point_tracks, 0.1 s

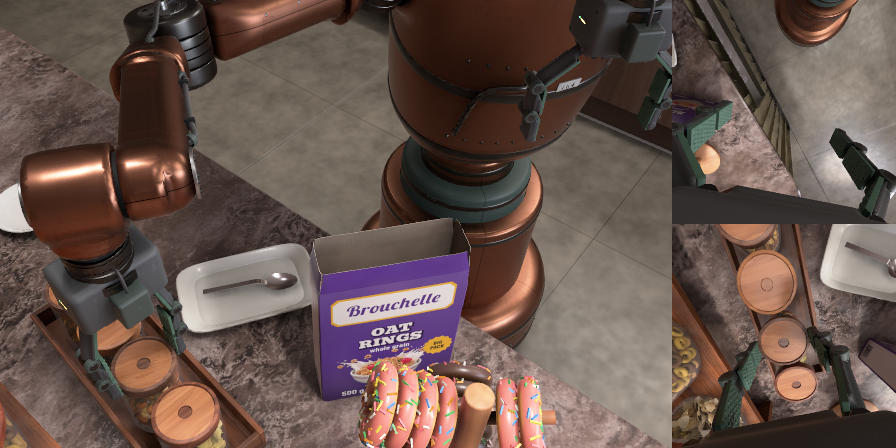R -221 154 753, 0 68 73, 72 -51 47, 73. L 306 -115 806, 0 68 73, 99 -11 10, 138. Camera 783, 0 -68 -73
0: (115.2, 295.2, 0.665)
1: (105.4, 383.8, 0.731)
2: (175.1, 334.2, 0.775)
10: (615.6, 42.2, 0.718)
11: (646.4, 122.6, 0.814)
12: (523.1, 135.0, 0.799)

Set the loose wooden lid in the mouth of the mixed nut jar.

0: (116.7, 297.9, 0.668)
1: (112.7, 381.8, 0.738)
2: (170.9, 340.2, 0.774)
10: (615.6, 42.1, 0.718)
11: (646.4, 122.5, 0.814)
12: (523.1, 134.9, 0.799)
